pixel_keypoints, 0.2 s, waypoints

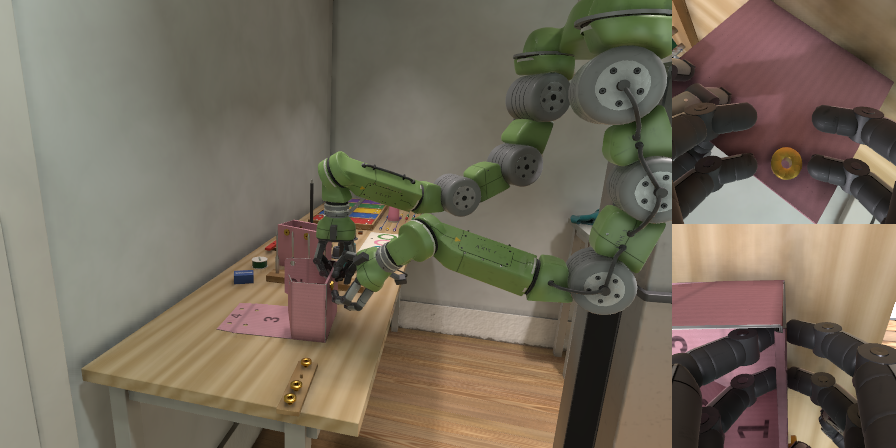R -2 123 1048, -2 97 25, 99 6 -14, 0, tips 19 -9 143, 18 7 143, -18 7 143, -18 -9 144. L 5 149 976, -65 49 58, -3 75 -66, 32, tips 18 24 130, 18 -24 130, -18 -25 130, -18 24 130. Base. Camera 487, 2 -97 -25

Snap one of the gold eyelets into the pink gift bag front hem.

R499504501496574500501574501t500513492i500484493m500480489r500526484 L539562499502608502502582497t500499500i500500500m500499500r500500500 B500500500
